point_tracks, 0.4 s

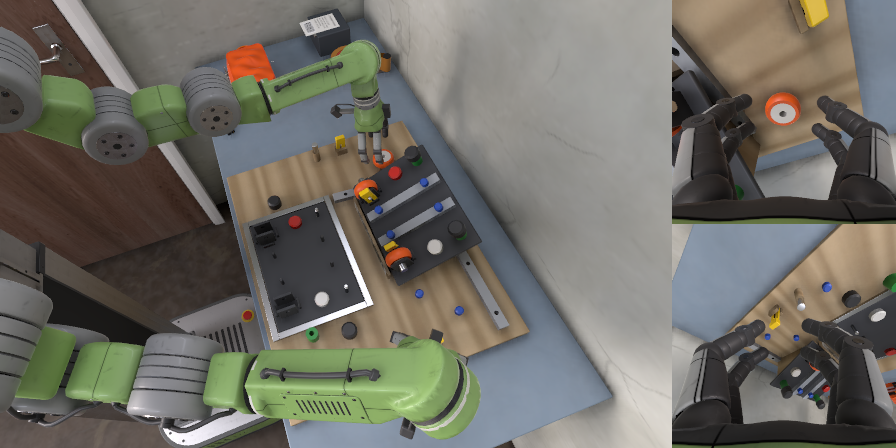R 146 221 643, 19 21 96, -93 -28 24, 40, tips 18 -28 146, 18 28 146, -18 28 146, -18 -28 147. L 102 -200 1000, 21 51 83, 19 -86 48, 72, tips 19 44 146, 18 -44 147, -18 -44 147, -18 44 147. Base. Camera 856, -8 -49 -87
0: (425.8, 367.5, 0.528)
1: (441.2, 363.5, 0.636)
2: (405.7, 350.4, 0.651)
3: (0.018, -0.028, 0.146)
4: (0.018, 0.028, 0.146)
5: (-0.018, 0.028, 0.146)
6: (-0.018, -0.028, 0.147)
10: (368.2, 110.0, 0.900)
11: (377.2, 131.7, 1.022)
12: (372.2, 159.0, 0.978)
13: (0.019, 0.044, 0.146)
14: (0.018, -0.044, 0.147)
15: (-0.018, -0.044, 0.147)
16: (-0.018, 0.044, 0.147)
base: (0.000, 0.000, 0.000)

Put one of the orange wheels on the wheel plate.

0: (425.6, 367.7, 0.528)
1: (441.2, 363.7, 0.636)
2: (405.5, 350.5, 0.651)
6: (-0.018, -0.028, 0.146)
10: (368.2, 112.9, 0.906)
11: (377.4, 133.8, 1.028)
12: (372.6, 161.2, 0.985)
14: (0.018, -0.043, 0.147)
16: (-0.018, 0.043, 0.147)
